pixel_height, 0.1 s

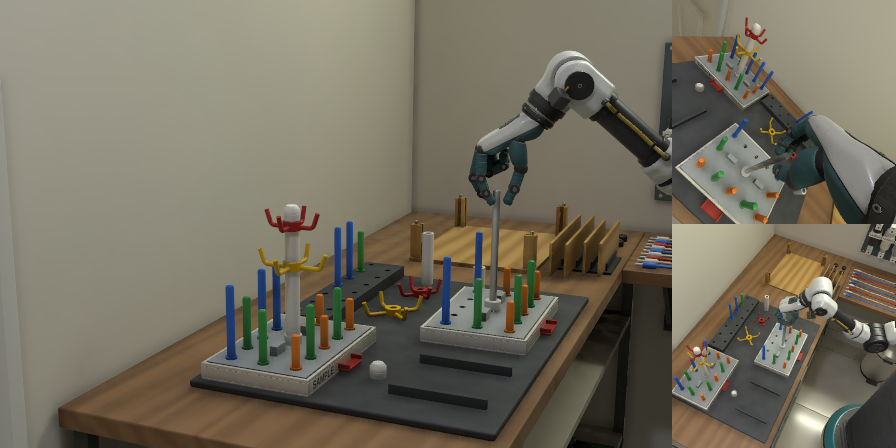R 264 309 1576, 0 100 0, -98 0 19, 12, tips 15 32 124, 24 58 125, 6 61 125, -10 43 56, -22 42 51. Base. Camera 541, 0 22 98, 100 0 0

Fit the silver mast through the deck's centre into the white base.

R498195232500453500499t500500500i500498499m500500500r500500500l500500500 B500500500
